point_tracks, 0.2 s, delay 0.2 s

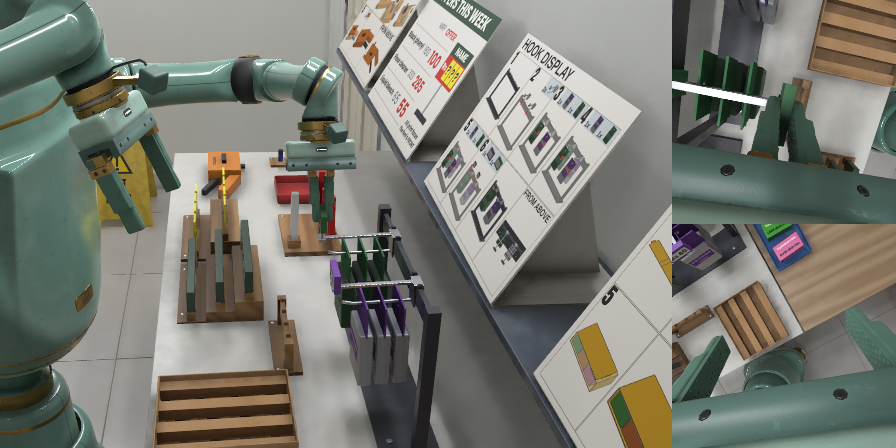R -218 -28 968, 38 86 34, -16 43 -89, 110. L -22 -16 1338, 3 99 11, -99 5 -12, 10. Base. Camera 856, 4 -90 -43
0: (103.2, 107.4, 0.927)
1: (170.0, 178.6, 1.026)
2: (130.3, 222.4, 0.910)
10: (318.8, 139.8, 1.324)
11: (312.4, 213.7, 1.336)
12: (330.3, 212.8, 1.340)
base: (0.000, 0.000, 0.000)

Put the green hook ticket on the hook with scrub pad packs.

10: (318.0, 141.3, 1.325)
11: (312.6, 215.1, 1.337)
12: (328.6, 214.3, 1.340)
